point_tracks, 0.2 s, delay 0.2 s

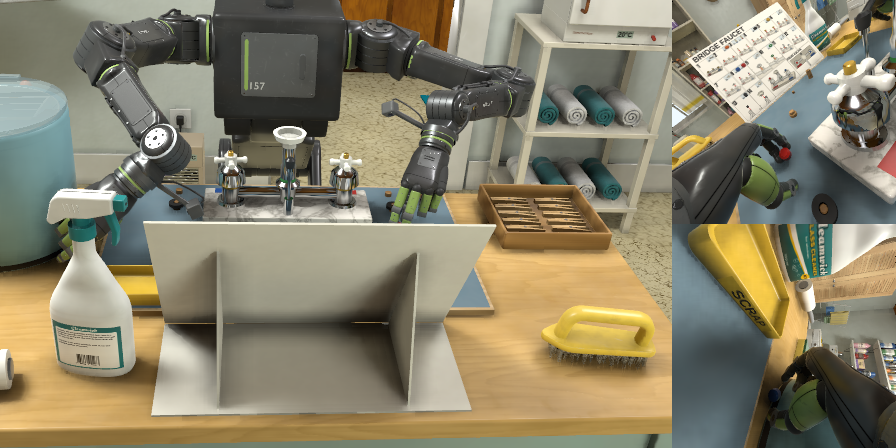R -426 39 1301, -68 51 53, -30 46 -83, 27, tips 15 17 125, 15 74 125, 6 43 74, -10 40 66, -22 39 60. L 121 -6 1442, -23 89 39, 23 -34 91, 37, tips 15 -24 124, 27 -82 126, 5 -68 124, -10 -41 60, -22 -40 53. Base. Camera 744, 7 -86 -50
0: (112.0, 208.6, 1.238)
1: (80.7, 240.1, 1.321)
2: (64.1, 254.1, 1.282)
3: (0.015, 0.017, 0.125)
4: (0.015, 0.074, 0.125)
5: (0.006, 0.043, 0.074)
6: (-0.010, 0.040, 0.066)
7: (-0.022, 0.039, 0.060)
10: (420.0, 158.1, 1.396)
11: (404.5, 214.6, 1.468)
12: (399.5, 225.1, 1.417)
13: (0.015, -0.024, 0.124)
14: (0.027, -0.082, 0.126)
15: (0.005, -0.068, 0.124)
16: (-0.010, -0.041, 0.060)
17: (-0.022, -0.040, 0.053)
base: (0.000, 0.000, 0.000)

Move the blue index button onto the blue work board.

0: (108.0, 212.2, 1.245)
1: (75.2, 245.0, 1.323)
2: (62.6, 255.5, 1.293)
3: (0.015, 0.024, 0.125)
4: (0.015, 0.070, 0.126)
5: (0.006, 0.044, 0.074)
6: (-0.010, 0.040, 0.067)
7: (-0.021, 0.040, 0.059)
10: (421.4, 135.5, 1.375)
11: (406.7, 193.4, 1.451)
12: (400.5, 204.4, 1.394)
13: (0.015, -0.021, 0.124)
14: (0.020, -0.070, 0.123)
15: (0.006, -0.083, 0.125)
16: (-0.010, -0.040, 0.065)
17: (-0.022, -0.039, 0.059)
